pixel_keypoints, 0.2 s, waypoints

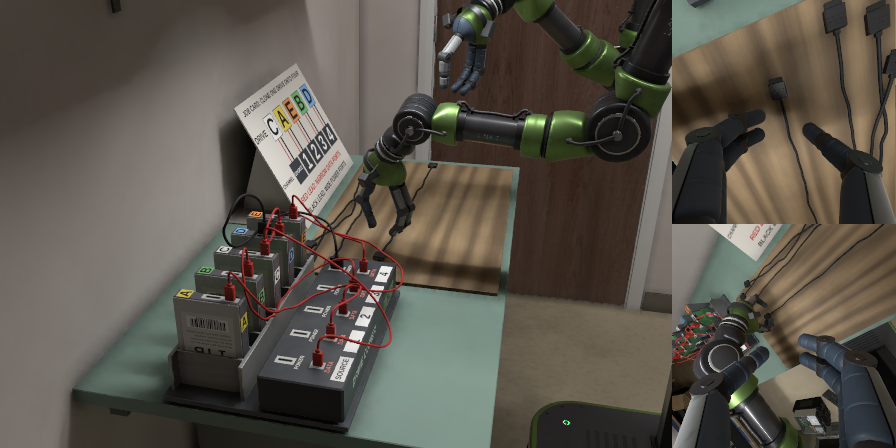R 231 -276 1443, -31 92 22, 71 7 70, 32, tips 0 -25 146, 12 24 147, -12 24 147. L 96 0 1461, 2 92 38, -78 -22 59, 41, tips 0 29 146, 12 -28 147, -12 -28 147. Base. Camera 690, -2 -90 -43

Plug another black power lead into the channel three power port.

R637201500t500500500i500500500m500500500 L546419494533500493558509493t500500500i500500500m500500500 B500500500
